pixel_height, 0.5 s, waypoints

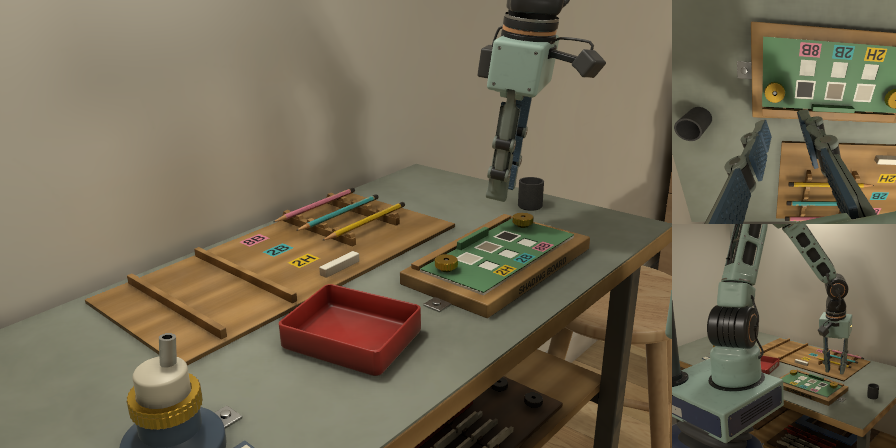R 202 308 857, -12 99 5, -45 -1 -89, 36. Base. Camera 396, -2 39 92, 100 6 0

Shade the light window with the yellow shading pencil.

R445170091506437534494 B500500500
